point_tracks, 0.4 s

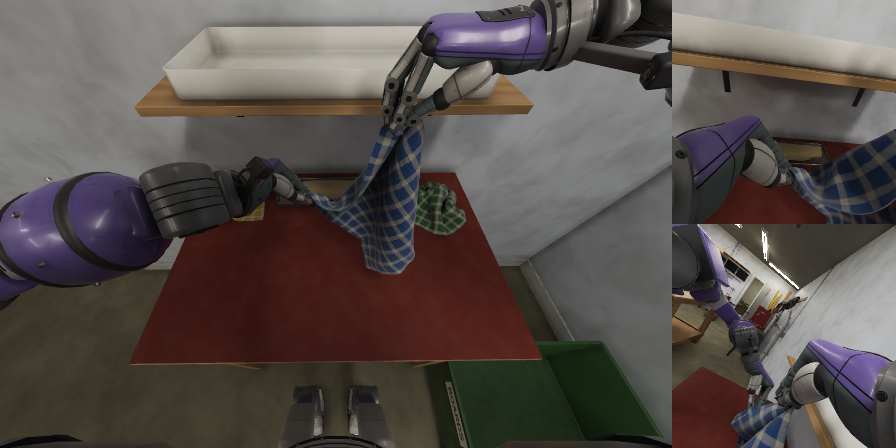R 77 -124 276, -47 45 75, -87 -38 -32, 0, tips 10 43 125, 18 49 125, 3 53 128, -13 47 122. L -57 -56 438, 62 30 72, 26 78 -56, 0, tips 13 -37 126, 17 -51 126, 5 -48 124, -12 -47 122. Base. Head 0 54. Camera 567, 0 -58 -81
0: (496.3, 7.5, 0.186)
1: (403.7, 126.4, 0.280)
2: (391.0, 118.0, 0.273)
3: (0.010, 0.043, 0.125)
4: (0.018, 0.049, 0.125)
5: (0.003, 0.053, 0.128)
6: (-0.013, 0.047, 0.122)
10: (251.0, 163.9, 0.352)
11: (306.9, 198.0, 0.432)
12: (304.9, 190.7, 0.444)
13: (0.013, -0.037, 0.126)
14: (0.017, -0.051, 0.126)
15: (0.005, -0.048, 0.124)
16: (-0.012, -0.047, 0.122)
base: (0.000, 0.000, 0.000)
head: (-0.001, 0.949)

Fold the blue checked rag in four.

0: (486.9, 42.1, 0.203)
1: (399.4, 141.6, 0.295)
2: (387.8, 133.3, 0.288)
3: (0.017, 0.069, 0.114)
4: (0.020, 0.034, 0.119)
5: (0.005, 0.042, 0.122)
10: (229.0, 137.1, 0.323)
11: (283.6, 190.1, 0.405)
12: (283.6, 182.7, 0.417)
13: (0.018, -0.065, 0.115)
14: (0.020, -0.035, 0.119)
15: (0.005, -0.043, 0.122)
head: (-0.002, 0.947)
